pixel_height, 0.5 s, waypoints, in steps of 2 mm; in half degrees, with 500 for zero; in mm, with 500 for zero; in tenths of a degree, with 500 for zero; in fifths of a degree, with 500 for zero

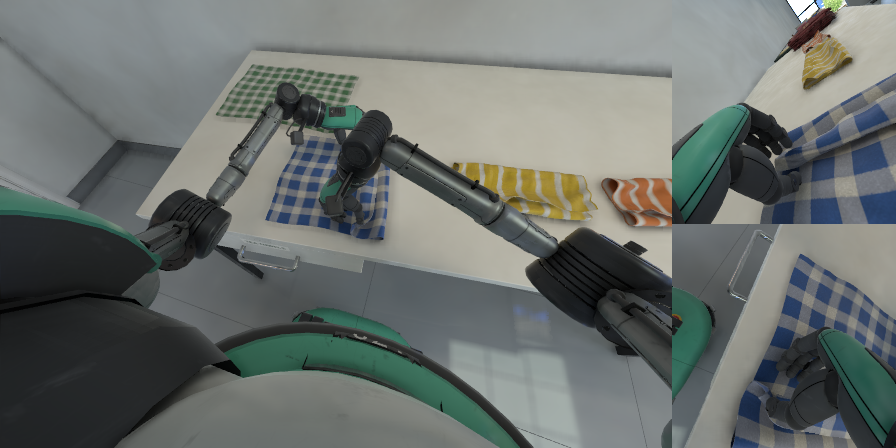R 11 446 246, 36 92 -16, -83 40 38, 33, tips 15 23 124, 21 71 125, 4 71 125, -12 71 122, -27 73 109. L 53 446 466, 44 90 0, -90 44 -1, 30, tips 15 -25 124, 21 -69 126, 4 -69 125, -12 -70 121, -28 -72 109. Base. Head 17 54. Camera 1256, -4 89 46, 100 4 0

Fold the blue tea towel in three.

R277203416519500544501t500499500i500501500m500501500r500501500l500501500 L304130416499500550502t500501500i500499500m500499500r500499500l500499500 B500500500
